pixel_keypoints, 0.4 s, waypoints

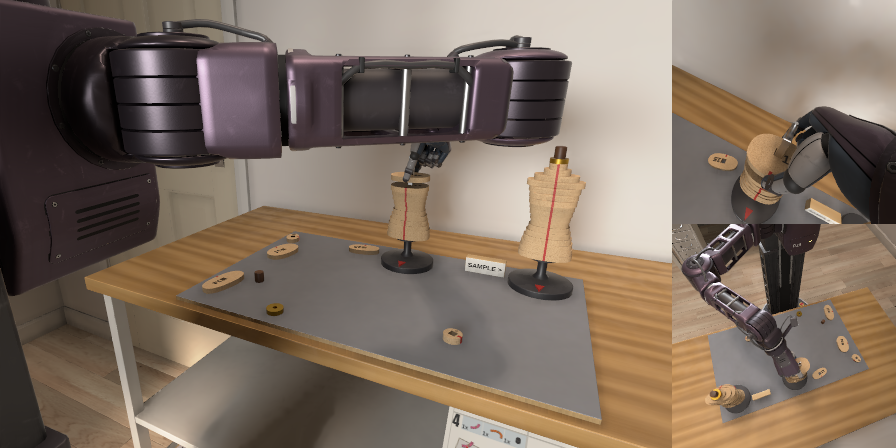R 150 -101 815, -32 83 45, 45 -28 85, 34, tips 12 8 104, 12 70 105, 5 38 53, -9 36 47, -18 35 43. Base. Camera 360, -1 -95 -31

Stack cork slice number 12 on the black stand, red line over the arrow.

R601345505569434499579426509t500492500i500508500m500500502r501499500l501499501 B500500500
